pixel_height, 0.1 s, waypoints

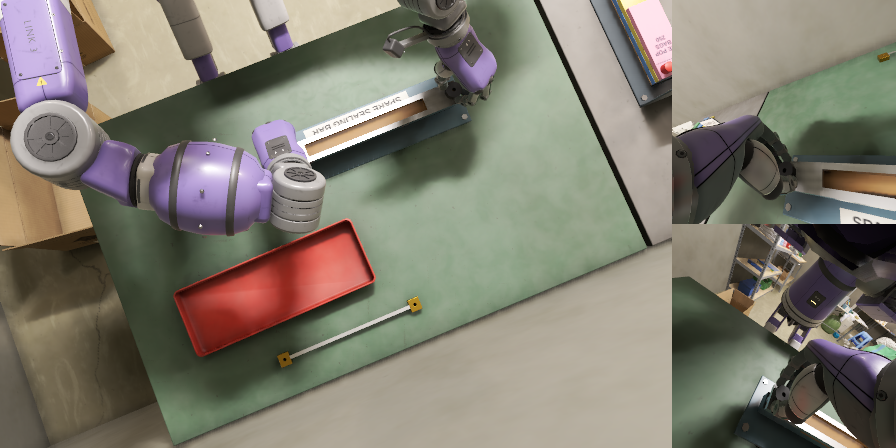R -93 862 186, 1 100 0, -34 0 94, 20, tips 16 28 124, 22 63 125, 4 64 125, -12 59 122. L 205 861 306, -1 100 0, -83 -1 56, 20, tips 16 -29 124, 21 -63 125, 4 -65 125, -12 -60 122. Base. Camera 933, 1 100 9, 100 -1 0

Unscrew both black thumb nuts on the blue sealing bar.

R276158070499466501485t500501499i500499499m500500499r500500500 L454089071500466499485t499497499i500500499m500500500r500500500 B500500500
